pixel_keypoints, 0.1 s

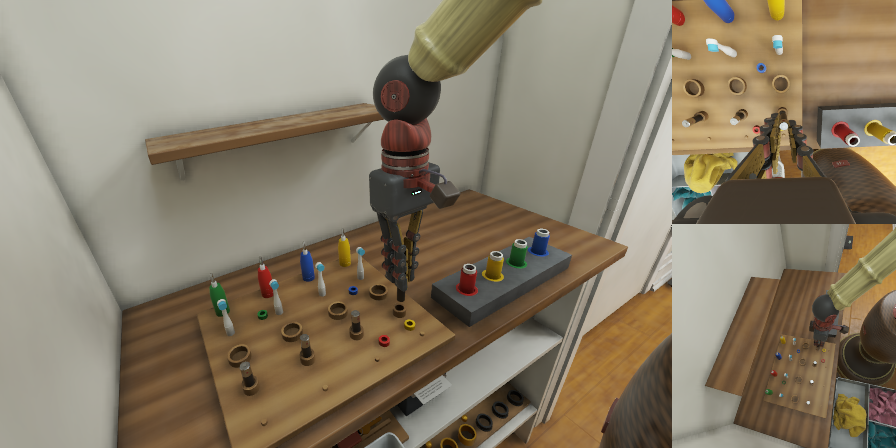R 109 79 534, 8 88 47, 87 -29 40, 12. Base. Camera 432, -7 -88 -47

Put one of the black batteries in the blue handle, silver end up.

R578441485570547490580541481 B500500500
